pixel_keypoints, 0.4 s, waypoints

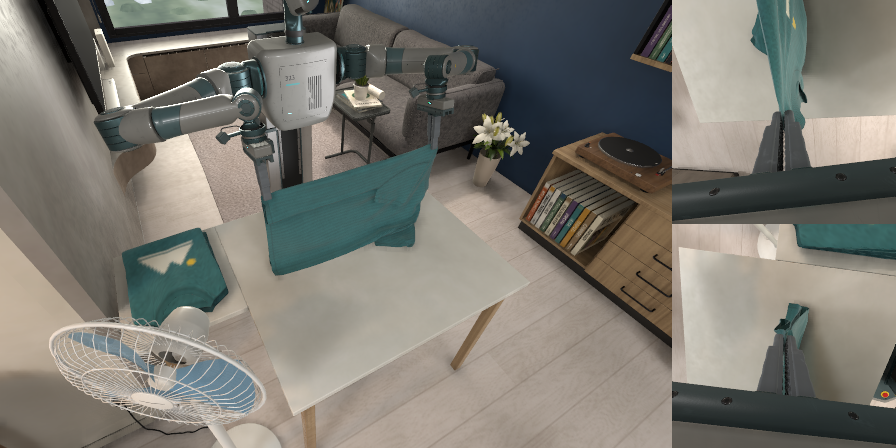R -204 -85 1017, 8 84 54, -48 -44 76, 4. L 346 -282 1245, 9 85 53, -47 -43 77, 4. Base. Camera 968, 3 -72 -70

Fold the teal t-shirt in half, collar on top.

R420407543428462549426458542 L590341534586387534588389541 B500500500
